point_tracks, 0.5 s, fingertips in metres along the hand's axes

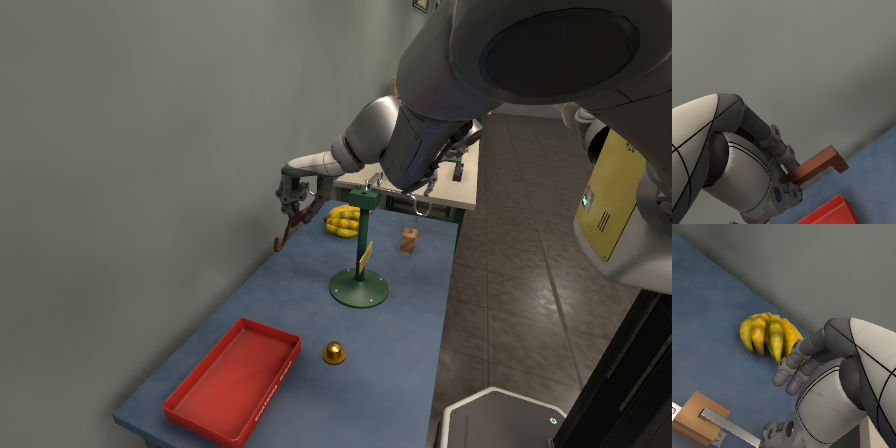R 269 -108 1098, -3 88 48, -93 -20 31, 36, tips 14 25 134, 26 77 135, 7 77 135, -10 43 71. L -70 -20 643, -26 85 45, 90 38 -21, 7, tips 16 -37 134, 26 -60 135, 7 -60 135, -11 -47 60. Base. Camera 616, 3 -88 -48
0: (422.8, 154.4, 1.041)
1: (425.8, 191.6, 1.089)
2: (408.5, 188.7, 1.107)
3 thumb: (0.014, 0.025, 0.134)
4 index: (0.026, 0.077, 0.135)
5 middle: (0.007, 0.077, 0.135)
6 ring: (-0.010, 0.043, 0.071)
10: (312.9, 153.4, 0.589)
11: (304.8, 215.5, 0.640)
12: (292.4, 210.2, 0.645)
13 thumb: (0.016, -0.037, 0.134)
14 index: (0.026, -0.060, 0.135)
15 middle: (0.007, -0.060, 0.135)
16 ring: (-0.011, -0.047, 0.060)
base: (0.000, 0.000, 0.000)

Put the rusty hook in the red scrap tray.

0: (422.7, 154.5, 1.040)
1: (425.7, 191.7, 1.089)
2: (408.5, 188.8, 1.107)
10: (286.5, 214.7, 0.586)
11: (271.7, 269.9, 0.636)
12: (262.9, 264.8, 0.639)
13 thumb: (0.018, -0.053, 0.128)
14 index: (0.024, -0.051, 0.132)
15 middle: (0.007, -0.054, 0.132)
